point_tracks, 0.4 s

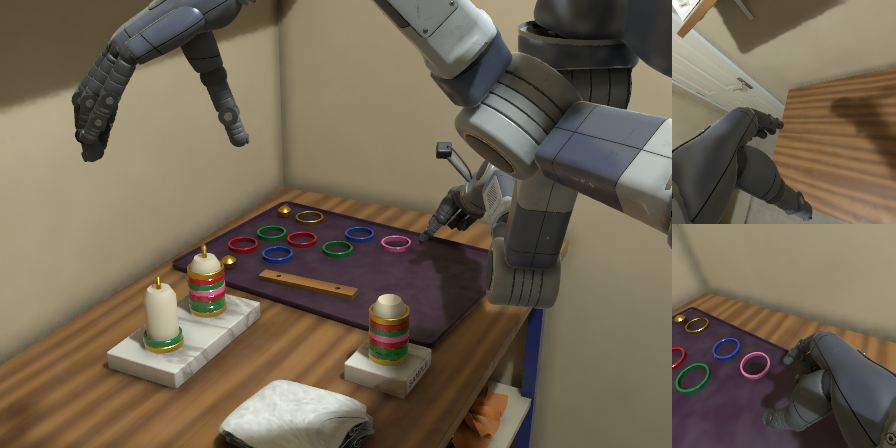R 178 8 1599, -58 65 49, 31 -37 87, 44, tips 15 6 125, 15 87 126, 6 44 74, -10 40 66, -21 39 59. L -142 -74 710, 1 92 39, 99 -6 12, 96, tips 15 12 123, 21 -106 124, 4 -106 125, -13 -107 122, -28 -104 102. Base. Camera 721, -1 -92 -40
0: (470.2, 184.4, 1.541)
1: (425.0, 233.6, 1.571)
2: (432.3, 220.8, 1.628)
3: (0.015, 0.006, 0.125)
4: (0.015, 0.087, 0.126)
5: (0.006, 0.044, 0.074)
6: (-0.010, 0.040, 0.066)
7: (-0.021, 0.039, 0.059)
10: (153.2, -10.7, 0.663)
11: (235.8, 132.1, 0.717)
12: (96.3, 139.1, 0.703)
13: (0.015, 0.012, 0.123)
14: (0.021, -0.106, 0.124)
15: (0.004, -0.106, 0.125)
16: (-0.013, -0.107, 0.122)
17: (-0.028, -0.104, 0.102)
base: (0.000, 0.000, 0.000)

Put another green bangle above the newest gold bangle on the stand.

0: (473.3, 183.3, 1.535)
1: (427.6, 232.4, 1.565)
2: (435.0, 219.5, 1.622)
4: (0.015, 0.088, 0.125)
6: (-0.010, 0.041, 0.065)
7: (-0.021, 0.040, 0.059)
10: (159.2, -12.2, 0.655)
11: (241.8, 132.1, 0.710)
12: (101.0, 138.8, 0.696)
base: (0.006, -0.023, 0.060)
